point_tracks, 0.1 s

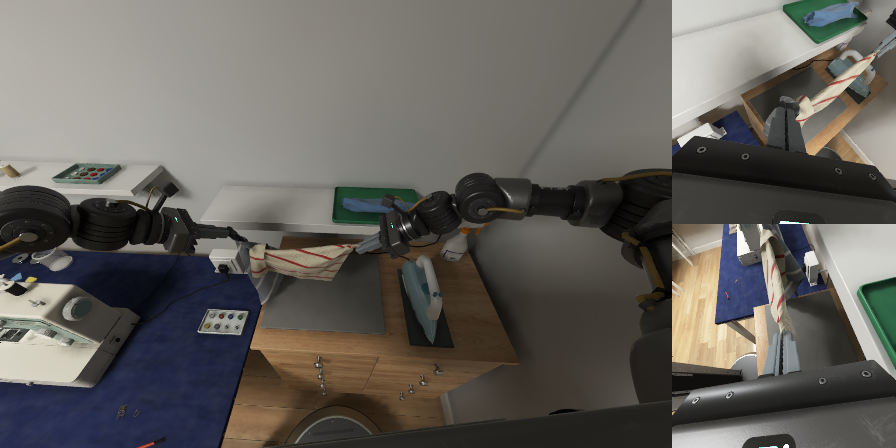R 67 63 593, -76 42 49, 6 -71 71, 2. L -287 22 565, 58 10 81, 65 54 -53, 2. Base. Head -5 45. Camera 1643, 0 -71 -71
0: (401.5, 228.4, 0.534)
1: (360.3, 250.3, 0.585)
2: (360.2, 243.8, 0.600)
10: (164.3, 227.5, 0.468)
11: (222.8, 234.0, 0.559)
12: (219.6, 229.2, 0.571)
base: (0.000, 0.000, 0.000)
head: (-0.087, 0.787)

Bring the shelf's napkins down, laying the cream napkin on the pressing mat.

0: (402.4, 228.2, 0.536)
1: (361.3, 250.2, 0.586)
2: (361.1, 243.5, 0.603)
10: (166.4, 226.7, 0.469)
11: (224.3, 233.3, 0.561)
12: (221.3, 228.8, 0.571)
base: (0.000, 0.000, 0.001)
